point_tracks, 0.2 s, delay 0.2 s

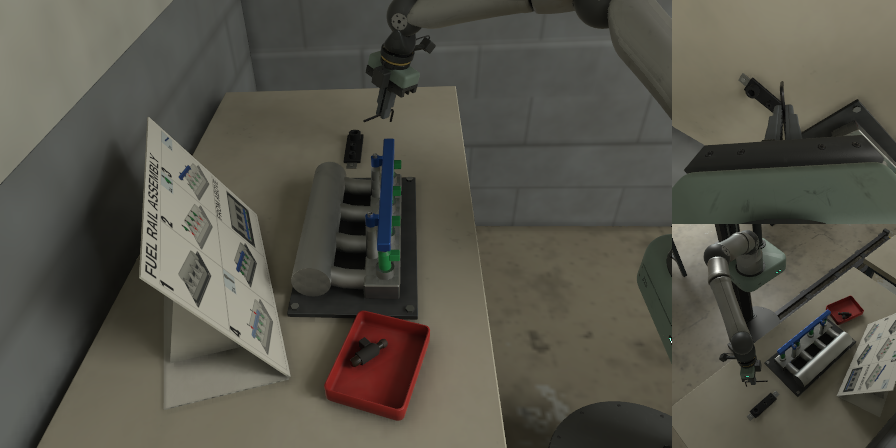R 106 -252 1274, -14 70 70, 65 60 -47, 4. Camera 729, -8 -77 -63
0: (393.9, 61.9, 1.191)
1: (378.8, 107.6, 1.280)
2: (386.1, 113.0, 1.269)

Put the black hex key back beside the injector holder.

0: (400.1, 83.8, 1.252)
1: (381.6, 125.9, 1.338)
2: (389.4, 129.2, 1.335)
